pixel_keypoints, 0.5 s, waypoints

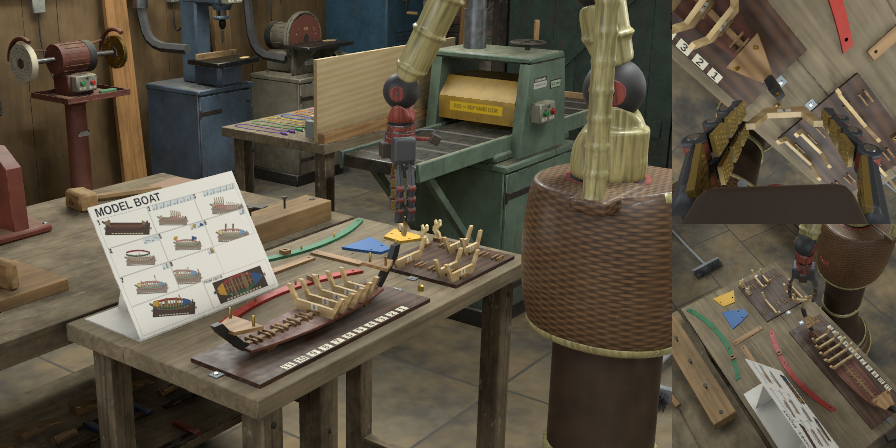R 148 -33 2288, 1 95 30, -18 -29 94, 85. Camera 828, 0 -96 -29

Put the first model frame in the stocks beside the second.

R537420467552505474521491461
